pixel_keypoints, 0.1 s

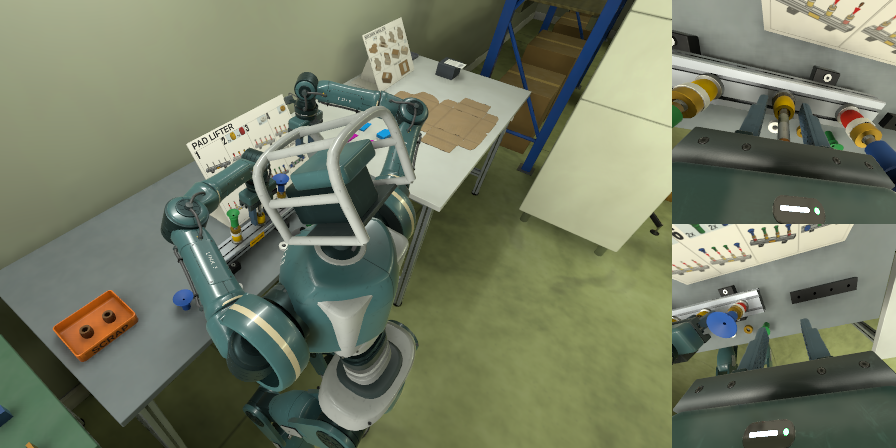R -97 -235 1202, -7 70 71, 57 -55 61, 46. L -234 -23 1179, -7 70 71, 58 -55 60, 44. Base. Camera 1734, 7 -70 -71

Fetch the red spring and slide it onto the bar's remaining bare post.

R469337500 L421441496431477496417494496 B500500500
